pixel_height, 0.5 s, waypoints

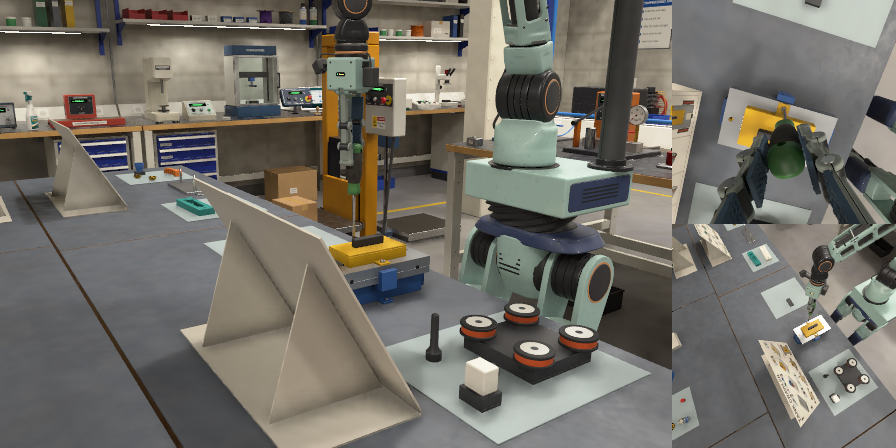R 30 170 1187, 0 100 0, 44 0 90, 31. Base. Camera 442, 0 26 97, 100 0 0

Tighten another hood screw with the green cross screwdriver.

R350152273500372500469 B500500500
